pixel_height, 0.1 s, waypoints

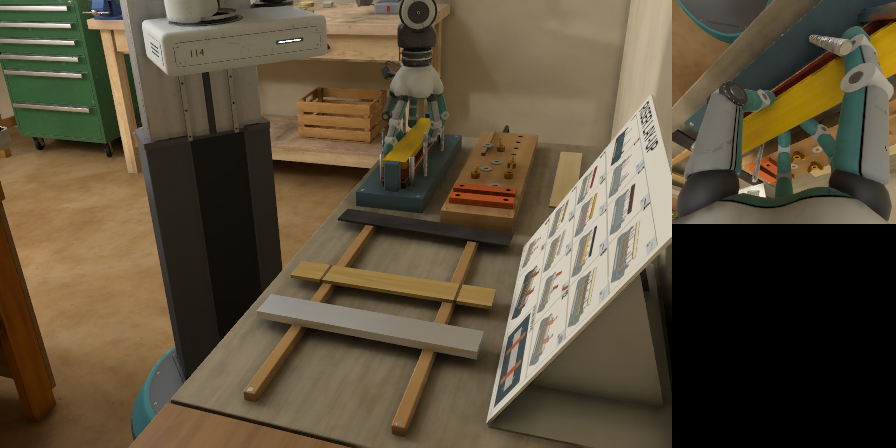R 144 440 1292, -1 100 -1, 94 0 -35, 45, tips 0 -30 146, 91 -32 144, 17 25 146, -18 25 146, -94 -32 143. Camera 491, -2 44 90, 100 5 0

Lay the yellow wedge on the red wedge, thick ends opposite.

R415142038502500499486t500517492i498503501m502485496r499485495l502502501
